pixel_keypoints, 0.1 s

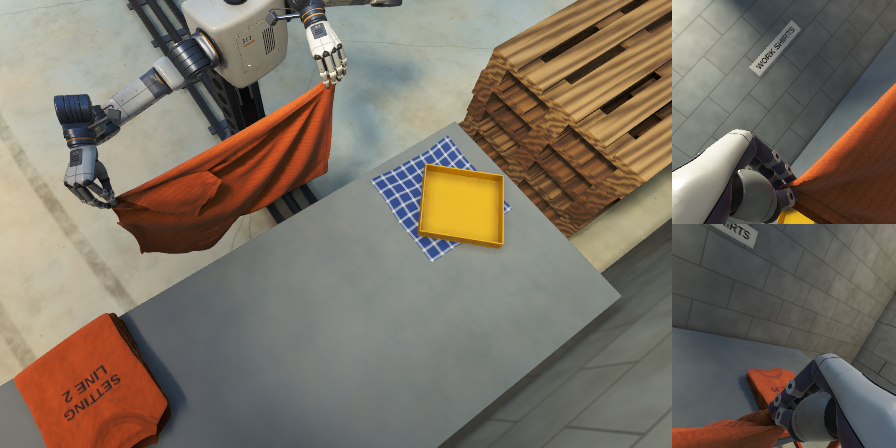R -545 -55 987, 27 73 62, -6 66 -75, 0, tips 15 45 124, 24 49 125, 4 51 128, -13 47 122, -27 49 110. L -19 -374 1069, 27 73 62, -19 -59 78, 0, tips 15 -39 125, 21 -54 126, 4 -52 126, -13 -47 121, -28 -49 110. Base. Camera 2006, 2 -40 -91

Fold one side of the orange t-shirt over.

R252421522285476520282484520t502515494i496489496m501490495r500500500l500500500 L483240523496305520497309521t502481492i499511496m500505497r500500500l500499500
